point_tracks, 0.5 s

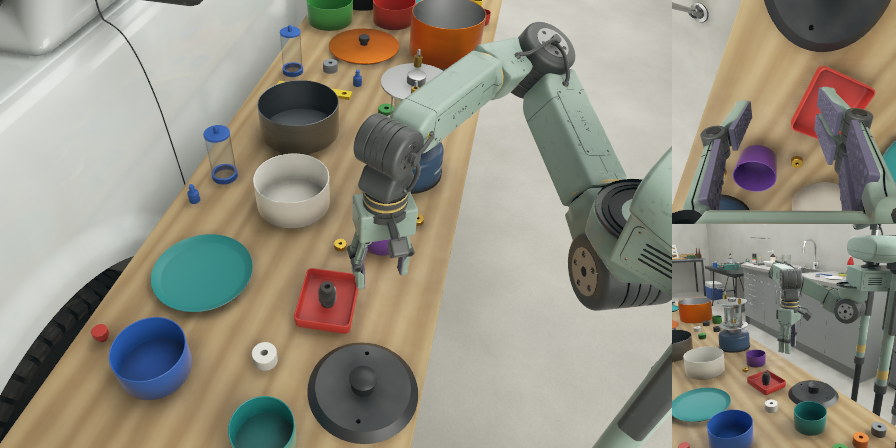R 72 71 917, 1 70 72, -98 16 -13, 60. Base. Camera 847, -1 -70 -71
0: (383.2, 214.1, 0.831)
1: (403.9, 263.0, 0.923)
2: (355.3, 271.3, 0.912)
base: (0.000, 0.000, 0.000)

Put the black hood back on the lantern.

0: (368.2, 295.7, 0.795)
1: (391.0, 338.8, 0.886)
2: (340.3, 348.2, 0.875)
